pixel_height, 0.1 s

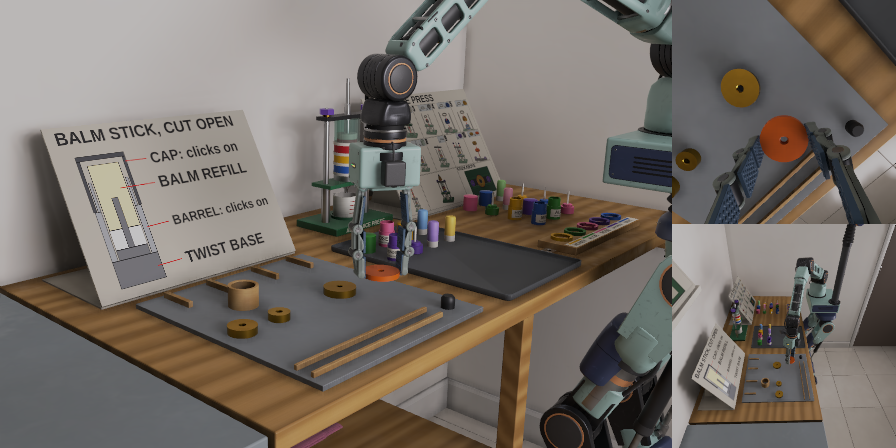R 75 360 1120, 0 100 -1, 96 0 27, 55. Base. Camera 441, 0 26 97, 100 -1 0

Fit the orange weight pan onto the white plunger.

R379237113500497500492 B500500500
